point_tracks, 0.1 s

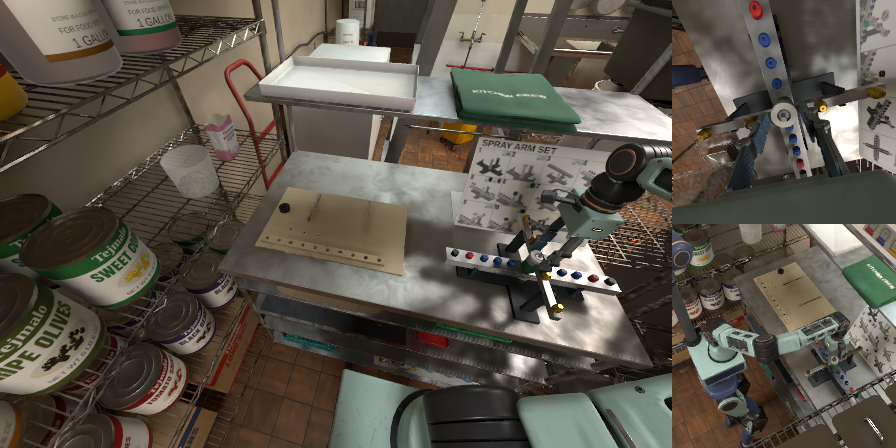R 542 78 649, 0 66 75, 24 -73 64, 53. Base. Camera 678, 0 -66 -75
0: (575.6, 222.4, 0.560)
1: (546.7, 264.5, 0.626)
2: (538.3, 242.1, 0.673)
base: (0.000, 0.000, 0.000)

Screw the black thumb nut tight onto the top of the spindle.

0: (576.5, 220.0, 0.555)
1: (547.3, 262.7, 0.622)
2: (538.8, 240.3, 0.669)
